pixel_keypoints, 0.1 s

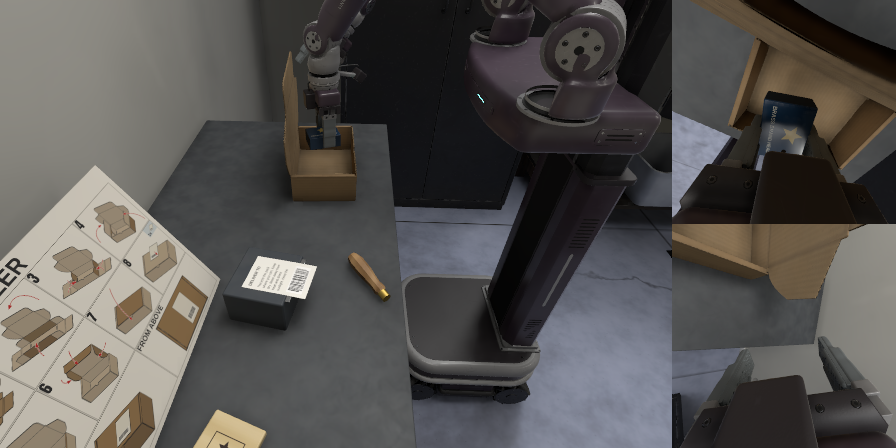R -67 -452 1142, -61 74 28, -69 -32 -65, 88. L -25 -213 952, 1 76 64, -27 -62 74, 54. Base. Camera 604, 0 -75 -66

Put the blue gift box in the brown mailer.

R501213500 L484280546485342539488360549 B500500500
